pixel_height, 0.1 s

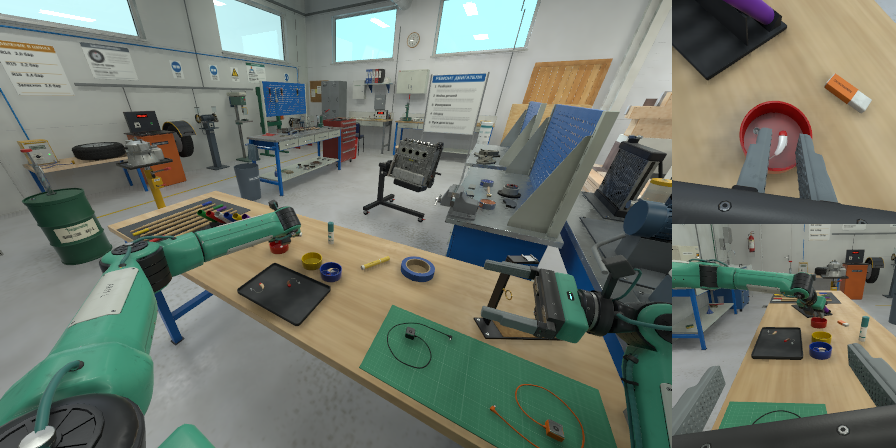R 290 317 346, -87 7 48, 47 -17 87, 110. L -214 485 800, -30 70 65, 91 -1 42, 22. Camera 544, 0 47 88, 100 0 0

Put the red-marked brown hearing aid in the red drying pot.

R490286227500500500500 L281243064506499503499
